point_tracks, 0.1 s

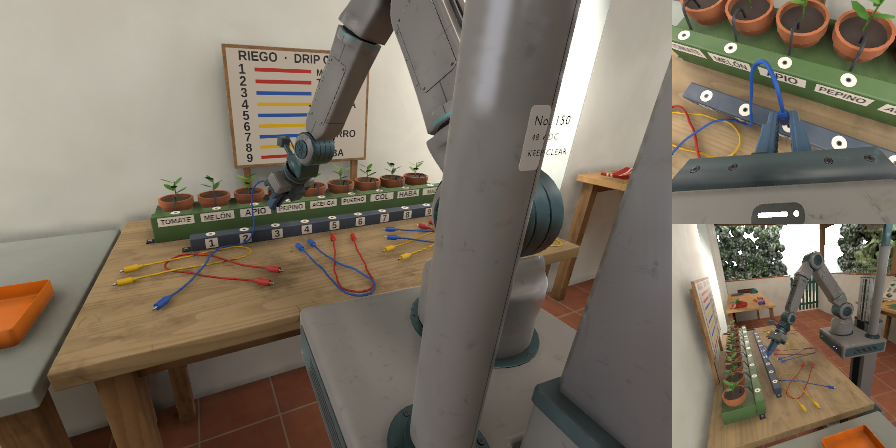R -163 -57 861, -52 48 71, 68 -26 68, 13. Base. Camera 367, 1 -93 -36
0: (293.3, 175.2, 0.776)
1: (269.0, 203.0, 0.850)
2: (279.0, 200.3, 0.872)
base: (0.000, 0.000, 0.000)

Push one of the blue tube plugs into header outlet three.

0: (294.0, 181.1, 0.788)
1: (272.0, 207.5, 0.866)
2: (278.0, 205.8, 0.880)
